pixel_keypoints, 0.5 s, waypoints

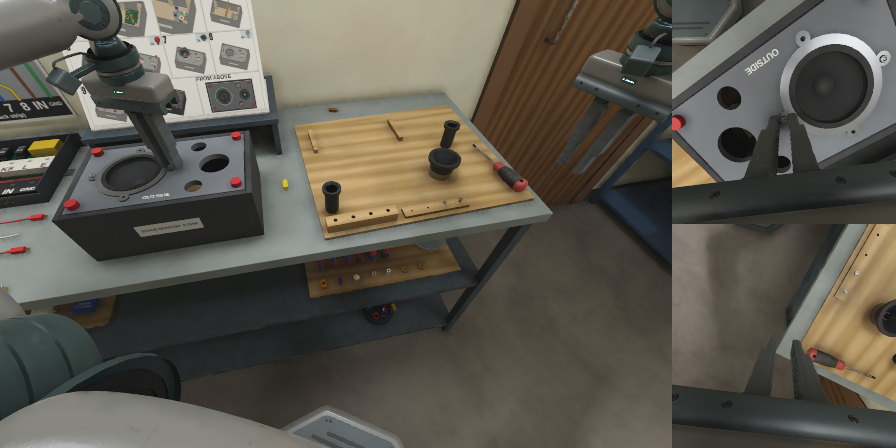R 431 -113 543, 0 64 76, -52 -65 55, 20. L -332 -127 597, 1 64 77, -98 -16 15, 15. Base. Camera 1323, 0 -64 -77

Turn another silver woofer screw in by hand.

R782311497745415498724397498 L302320497325413474342397519 B500500500
